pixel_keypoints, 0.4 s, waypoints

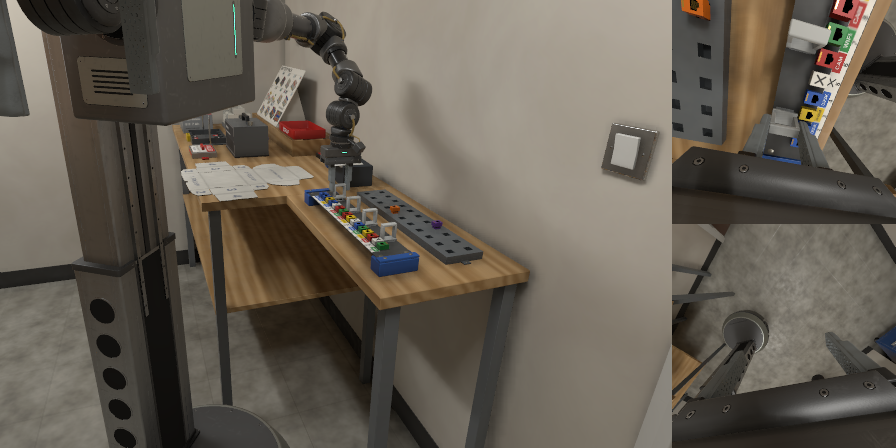R -161 -90 298, -3 93 37, -24 35 -91, 110. L 11 -111 1365, -4 93 37, -93 10 -36, 37. Base. Camera 479, 3 -93 -37

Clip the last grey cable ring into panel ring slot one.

R215073499 L504387502495448503509445501 B500500500
